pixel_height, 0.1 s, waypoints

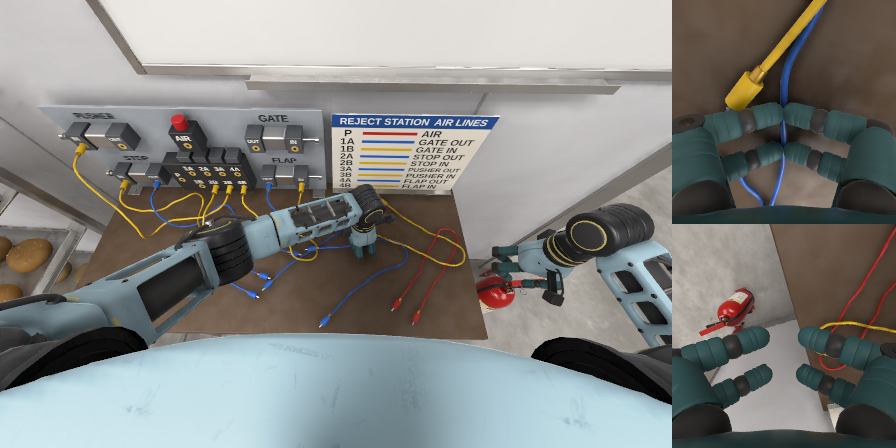R 391 544 163, 0 100 0, -95 0 31, 20, tips 19 -18 109, 19 18 109, -19 18 109, -19 -18 109. L 67 683 296, 0 100 0, 31 0 -95, 0, tips 18 6 108, 19 -8 109, -19 -8 108, -19 8 108. Base. Head 1 62. Camera 675, 0 88 47, 100 0 0

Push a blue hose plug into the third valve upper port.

R511273131500499500501t500499499i500500500m500500500r500500500 L373244002500488500500t500499500i500502500m500502500r500499500 B500500500 E498498
